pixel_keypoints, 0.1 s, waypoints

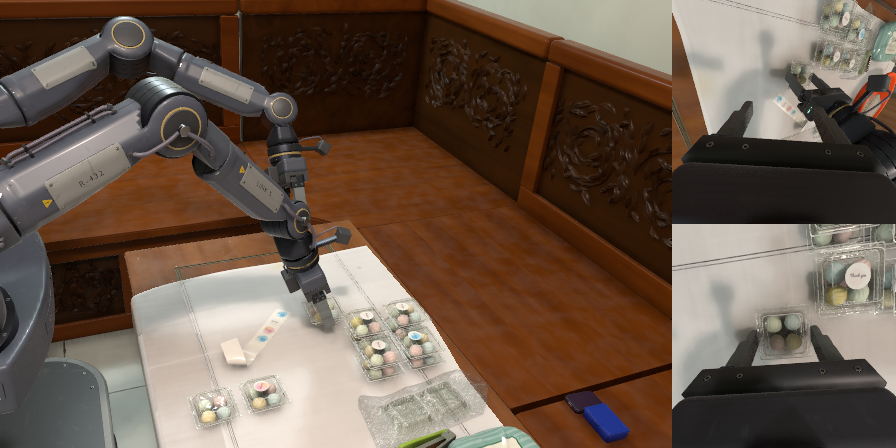R -28 165 1243, 27 78 56, 33 47 -82, 72. L -81 -5 1287, 15 99 -2, 35 -8 -94, 85. Camera 774, 6 -88 -48

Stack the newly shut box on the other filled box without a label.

R453528461466582462480621464 L450407500467491500452498500
